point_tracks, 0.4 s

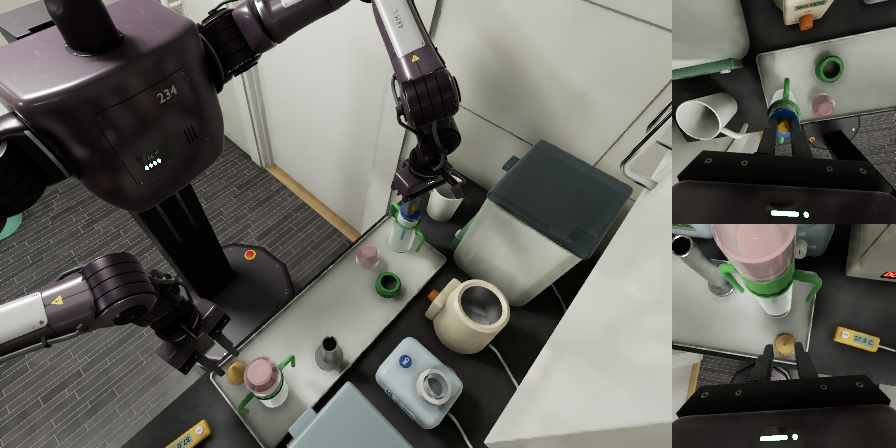R -208 255 657, 34 70 64, -52 70 -49, 30. L 167 -37 771, -2 56 83, -86 41 -30, 18. Base. Camera 775, 2 -56 -83
0: (185.0, 326.6, 0.581)
1: (232.8, 347.6, 0.669)
2: (214.9, 371.2, 0.645)
10: (423.7, 168.2, 0.672)
11: (404.0, 209.4, 0.765)
12: (417.9, 202.5, 0.777)
base: (0.000, 0.000, 0.000)

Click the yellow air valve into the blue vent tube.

0: (184.9, 326.7, 0.581)
1: (232.8, 347.6, 0.669)
2: (214.9, 371.2, 0.645)
10: (422.5, 171.0, 0.679)
11: (406.4, 209.8, 0.776)
12: (413.7, 206.2, 0.782)
